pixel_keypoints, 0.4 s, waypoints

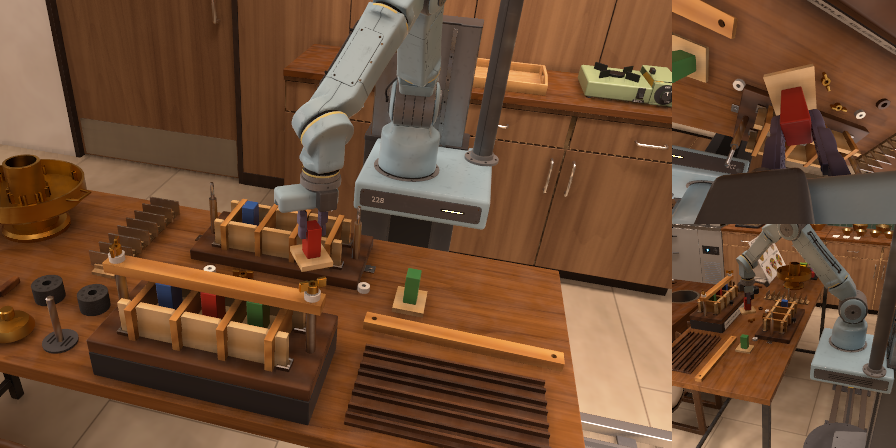R -31 8 1035, -5 86 51, -93 15 -34, 25. Base. Camera 704, 5 -86 -51

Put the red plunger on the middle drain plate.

R472375537479465530462465541 B500500500
